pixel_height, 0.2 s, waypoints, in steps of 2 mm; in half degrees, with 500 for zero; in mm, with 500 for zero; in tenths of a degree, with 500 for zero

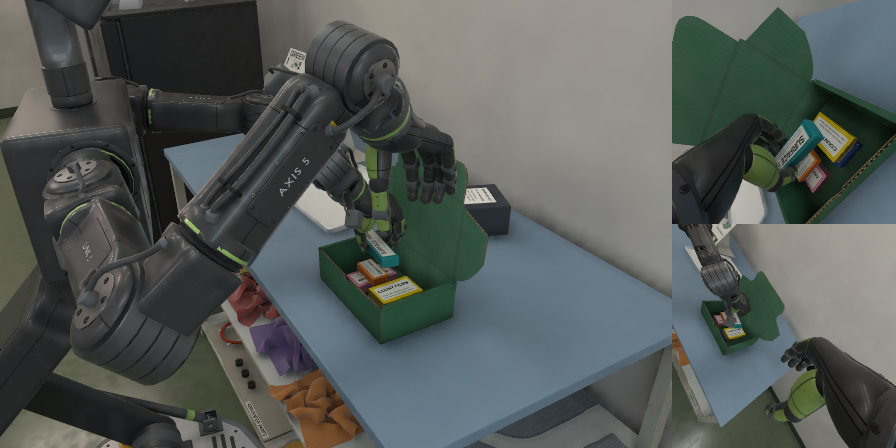R 66 315 612, 6 100 2, 54 -5 84, 67, tips 15 5 125, 21 88 125, 4 88 125, -12 88 122, -28 90 109. L 57 559 940, -10 95 30, -96 -1 -27, 29, tips 16 -25 124, 21 -69 125, 4 -69 124, -12 -65 121, -27 -67 109. Base. Camera 1437, -2 48 88, 100 3 0

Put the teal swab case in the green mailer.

R400205561501500499499t500500500r500500500l500500500 L379245438500500499485t501487497i500508498m500504499r499499500 B500500500
